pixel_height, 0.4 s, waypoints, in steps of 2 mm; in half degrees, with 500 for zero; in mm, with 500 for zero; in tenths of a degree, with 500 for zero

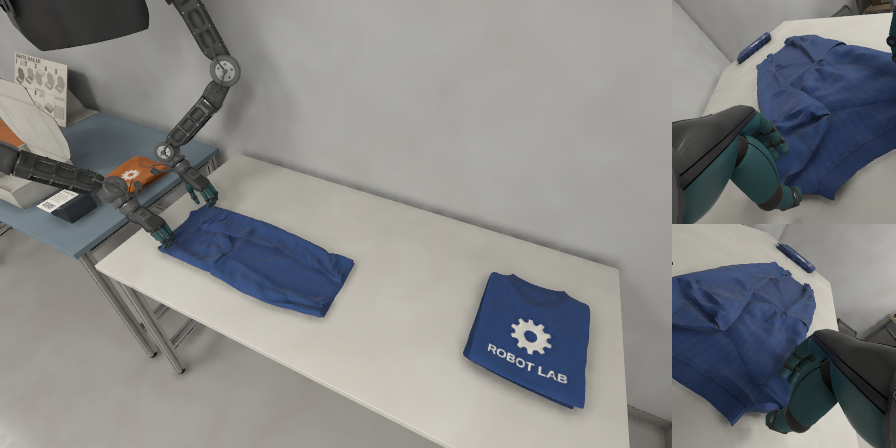R -590 908 885, 7 100 -2, 89 -7 -44, 44, tips 15 17 125, 21 76 126, 4 76 125, -12 77 122. L -504 906 1076, 6 100 -4, -89 7 44, 44, tips 15 -17 124, 21 -76 125, 4 -76 125, -13 -77 122. Base. Camera 1745, 0 69 73, 100 0 0

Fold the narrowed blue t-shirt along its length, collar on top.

R164243406496501492501t500500500i500500500m500500500r500500500 L203207407496500492499t499500500i500499500m500499500r500500500
